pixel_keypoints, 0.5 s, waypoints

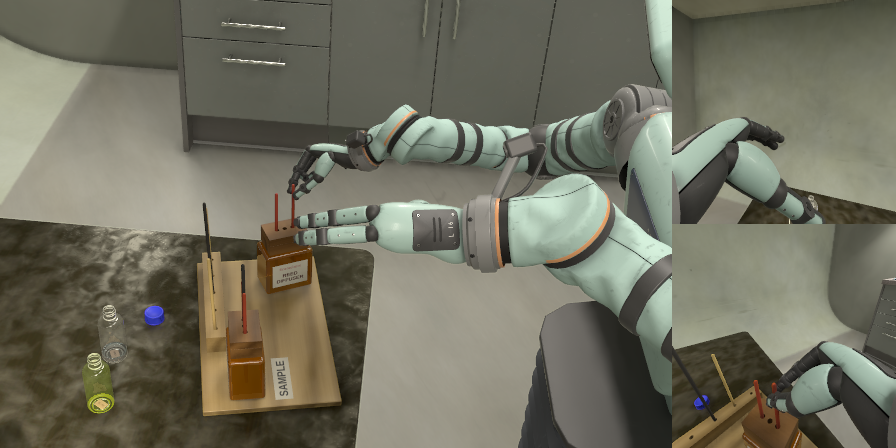R -64 -54 1580, -63 77 8, -54 -51 67, 0, tips 13 32 105, 13 47 106, 5 37 61. L 12 3 893, -61 6 79, 79 -1 61, 81, tips 13 10 103, 18 -89 104, 3 -89 105. Camera 1843, 3 -80 -60

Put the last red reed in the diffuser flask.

R505371505t500501499i500499500m500500500 L603491500
